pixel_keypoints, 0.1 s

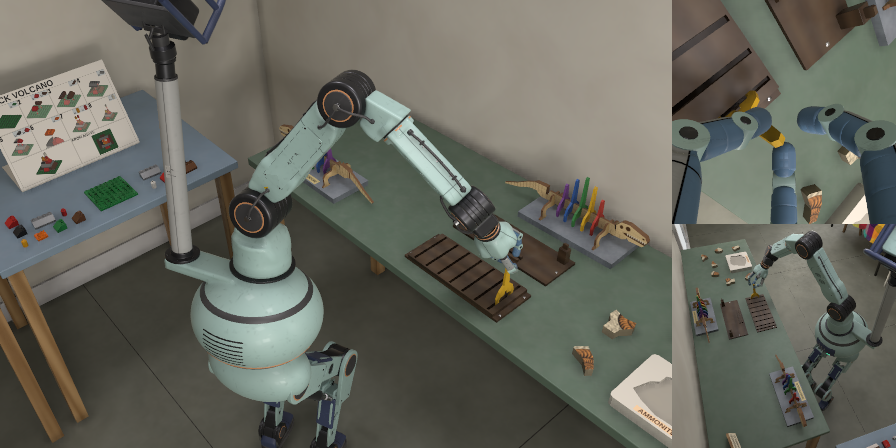R 408 82 1689, 50 45 74, 83 1 -56, 22, tips 0 -19 146, 17 10 147, -16 9 147. Base. Camera 1282, -5 -77 -64

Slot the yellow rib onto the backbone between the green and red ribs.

R654523505t500500500i500500500m501500500 B500500500
